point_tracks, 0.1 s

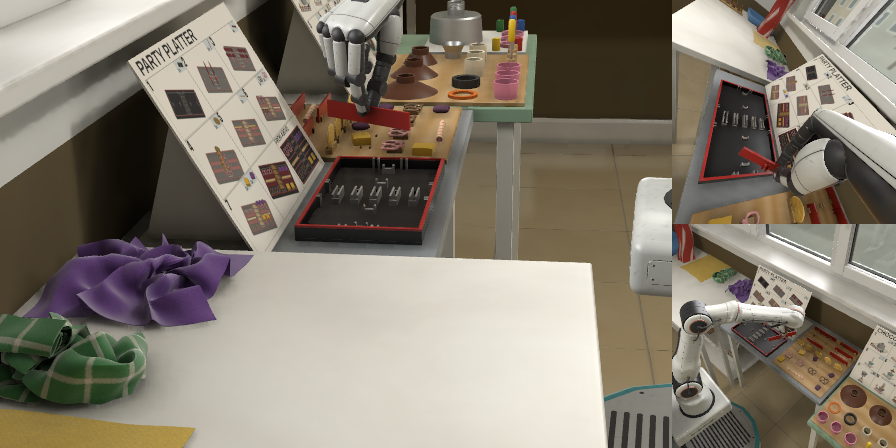R 48 -189 1701, 0 95 33, -69 23 -68, 0, tips 21 57 176, 23 77 178, 9 63 89, -14 60 80, -31 60 72. Base. Camera 1266, -4 -93 -35
0: (366.8, 24.5, 1.662)
1: (370.1, 100.8, 1.708)
2: (361.5, 102.8, 1.694)
3: (0.021, 0.057, 0.176)
4: (0.023, 0.077, 0.178)
5: (0.009, 0.063, 0.089)
6: (-0.014, 0.060, 0.080)
7: (-0.031, 0.060, 0.072)
base: (0.000, 0.000, 0.000)

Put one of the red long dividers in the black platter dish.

0: (370.3, 29.9, 1.625)
1: (373.6, 108.1, 1.669)
2: (366.6, 110.4, 1.653)
3: (0.022, 0.067, 0.172)
4: (0.025, 0.066, 0.174)
6: (-0.014, 0.061, 0.080)
7: (-0.030, 0.059, 0.073)
